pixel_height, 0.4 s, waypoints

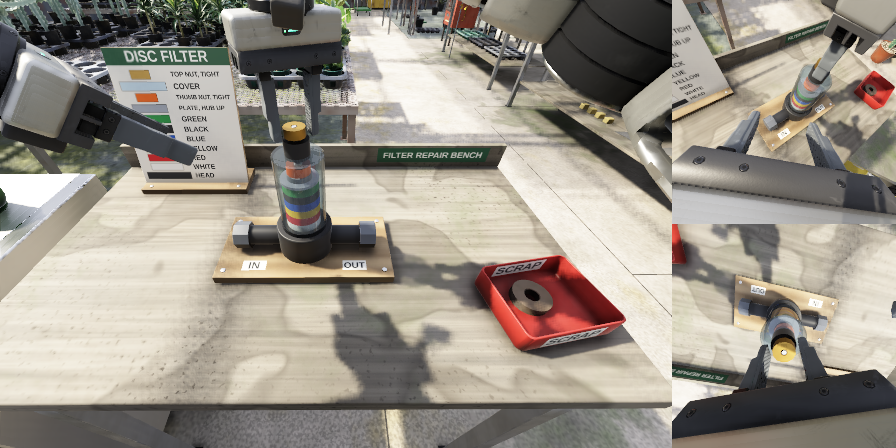R -54 155 345, 0 100 0, -90 0 -43, 39. L -188 146 289, 49 71 50, 71 0 -70, 65. Base. Head 0 43. Camera 392, 0 69 73, 100 0 0

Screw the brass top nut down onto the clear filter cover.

R293126237500560500481 L167139247 B500500500
